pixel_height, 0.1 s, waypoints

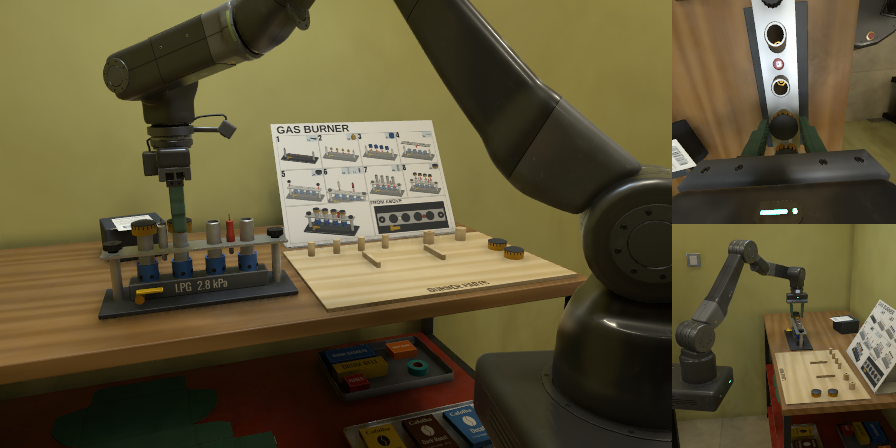R -257 191 806, 0 100 0, 31 0 -95, 43. Base. Camera 325, 0 24 97, 100 1 0

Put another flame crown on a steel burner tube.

R178220133500500500505 B500500500
